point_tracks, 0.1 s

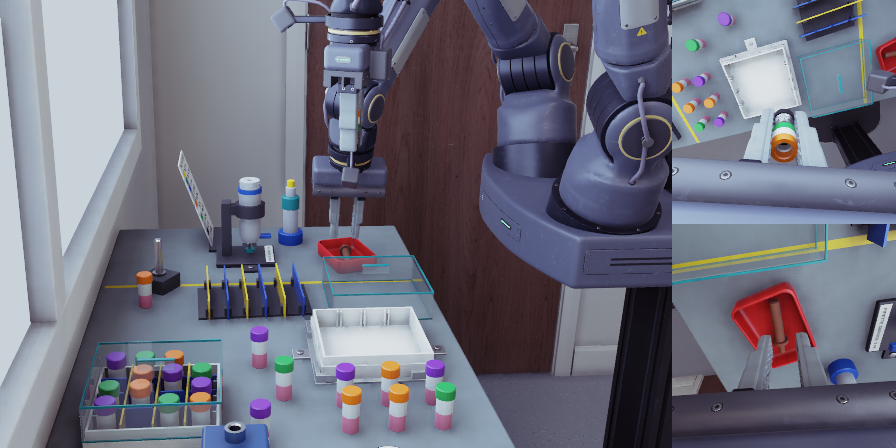R 14 8 1385, -6 84 54, -100 -2 -8, 22. L 19 -107 1086, -2 94 33, 23 -32 92, 18. Base. Camera 528, 3 -94 -33
0: (349.1, 162.1, 1.320)
1: (357.0, 228.2, 1.387)
2: (330.6, 227.7, 1.383)
10: (352.8, 40.5, 1.045)
11: (353.3, 134.2, 1.103)
12: (346.8, 141.2, 1.068)
base: (0.000, 0.000, 0.000)

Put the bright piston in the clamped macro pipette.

0: (334.0, 139.8, 1.302)
1: (345.7, 211.4, 1.361)
2: (310.2, 207.1, 1.364)
10: (352.6, 40.4, 1.045)
11: (351.5, 135.8, 1.095)
12: (348.1, 139.5, 1.076)
